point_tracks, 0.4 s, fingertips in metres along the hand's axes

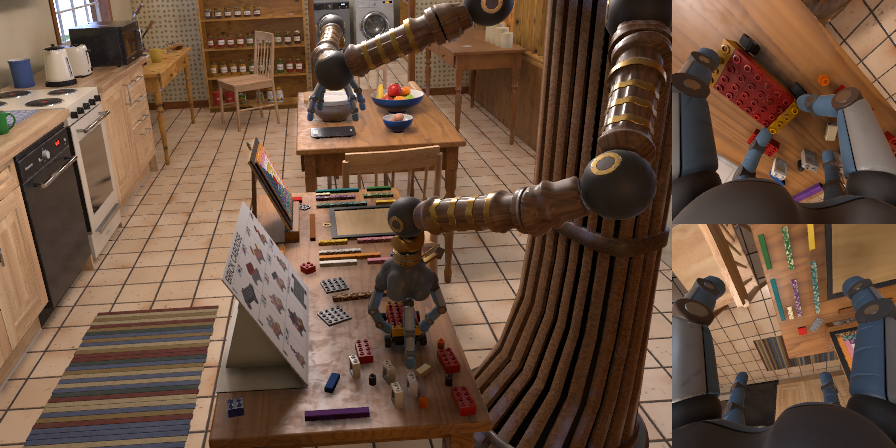R 4 -396 2262, 4 92 39, -83 25 -50, 195, tips 0 -110 179, 109 0 179, 0 109 179, -109 0 179. L 156 228 1439, 4 86 51, 100 -3 -4, 57, tips 0 38 178, 115 0 177, 0 -39 178, -115 0 177. Base. Camera 1598, -4 -92 -39
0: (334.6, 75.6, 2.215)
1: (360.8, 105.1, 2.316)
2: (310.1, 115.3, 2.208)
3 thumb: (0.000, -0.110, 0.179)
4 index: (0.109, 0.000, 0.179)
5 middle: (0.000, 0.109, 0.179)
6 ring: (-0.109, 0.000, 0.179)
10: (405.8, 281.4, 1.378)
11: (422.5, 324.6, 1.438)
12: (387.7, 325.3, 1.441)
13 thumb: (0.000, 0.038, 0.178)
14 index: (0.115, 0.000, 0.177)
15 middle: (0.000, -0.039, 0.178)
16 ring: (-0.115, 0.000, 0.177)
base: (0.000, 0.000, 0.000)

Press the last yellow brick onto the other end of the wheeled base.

10: (405.7, 283.0, 1.380)
11: (419.1, 326.2, 1.440)
12: (391.0, 326.7, 1.442)
13 thumb: (0.000, 0.020, 0.170)
15 middle: (0.000, -0.012, 0.166)
